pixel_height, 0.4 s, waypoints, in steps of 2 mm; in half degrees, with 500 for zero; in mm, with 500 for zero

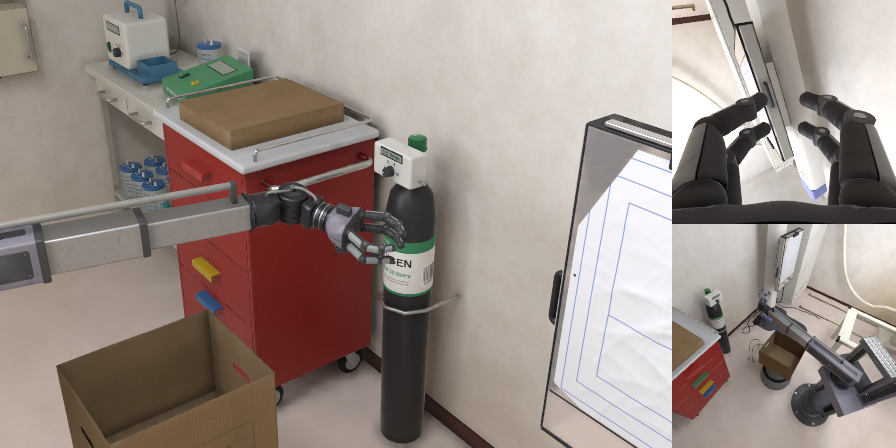R 116 792 1414, 87 17 -46, 49 -25 83, 32, tips 19 -24 147, 18 24 146, -18 23 146, -18 -24 147. Camera 1742, 0 46 89, 100 0 0

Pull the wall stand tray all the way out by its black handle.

R452253493475515496500t500500500i500500500m500500500r500500500
